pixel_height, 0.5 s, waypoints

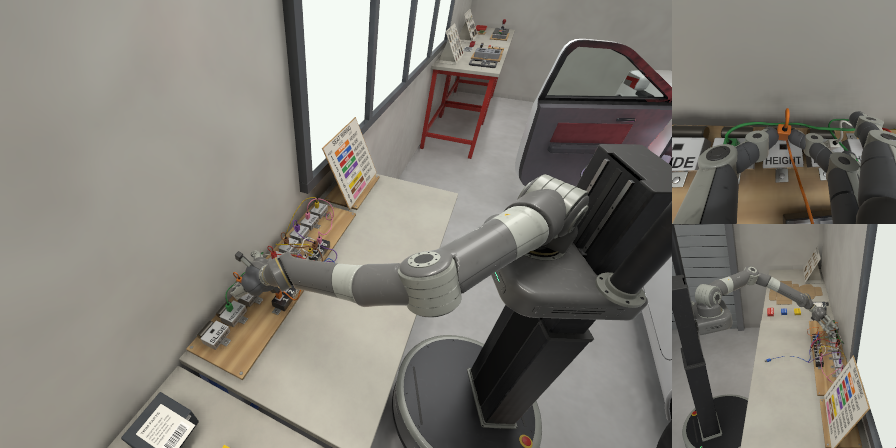R -308 843 704, -62 66 44, 49 -11 86, 12, tips 0 -20 176, 30 94 177, 0 16 177, -30 94 176. Base. Camera 951, 0 65 76, 100 1 0

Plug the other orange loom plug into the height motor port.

R242281101500499500488t500506498i500500500m500493498r500500501 B500500500
